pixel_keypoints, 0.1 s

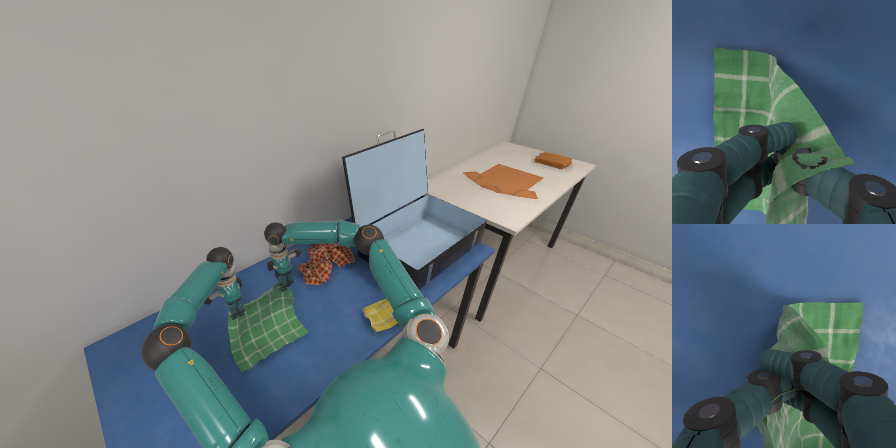R -189 224 1168, 2 83 56, 65 42 -64, 0, tips 0 8 141, 12 -6 142, -12 2 147. L -333 295 1066, 1 82 57, -64 -43 64, 0, tips 0 1 144, 12 0 147, -12 -3 147. Base. Camera 1011, -1 -83 -56

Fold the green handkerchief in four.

R439554498443589498446594498t500520484i500486491m500473483 L388594499394629499397635499t500470478i500526483m500526484 B495491500
